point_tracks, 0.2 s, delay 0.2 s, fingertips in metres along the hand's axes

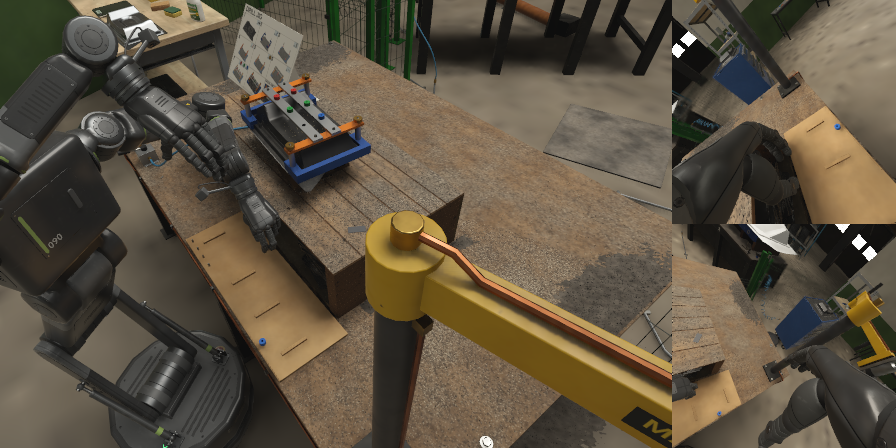R -246 -112 747, 5 69 72, 94 21 -26, 96, tips 15 -12 123, 21 106 124, 4 106 125, -13 107 122, -28 104 102. L -198 50 1154, 5 70 71, -63 -53 57, 31, tips 16 -23 125, 24 -69 125, 6 -70 125, -10 -40 66, -21 -39 60. Base. Camera 1090, -5 -69 -73
0: (171.7, 97.1, 0.660)
1: (166.3, 153.5, 0.762)
2: (223.1, 164.9, 0.732)
3 thumb: (0.015, -0.012, 0.123)
4 index: (0.021, 0.106, 0.124)
5 middle: (0.004, 0.106, 0.125)
6 ring: (-0.013, 0.107, 0.122)
7 little: (-0.028, 0.104, 0.102)
10: (253.0, 209.3, 1.068)
11: (256.4, 236.2, 1.168)
12: (266.5, 246.7, 1.139)
13 thumb: (0.016, -0.023, 0.125)
14 index: (0.024, -0.069, 0.125)
15 middle: (0.006, -0.070, 0.125)
16 ring: (-0.010, -0.040, 0.066)
17 little: (-0.021, -0.039, 0.060)
base: (0.000, 0.000, 0.000)

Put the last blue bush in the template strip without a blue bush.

0: (171.9, 97.3, 0.660)
1: (166.4, 153.6, 0.762)
2: (223.2, 165.0, 0.732)
10: (250.6, 250.9, 1.066)
11: (254.0, 274.1, 1.166)
12: (264.9, 285.2, 1.138)
13 thumb: (0.015, -0.023, 0.125)
17 little: (-0.022, -0.039, 0.059)
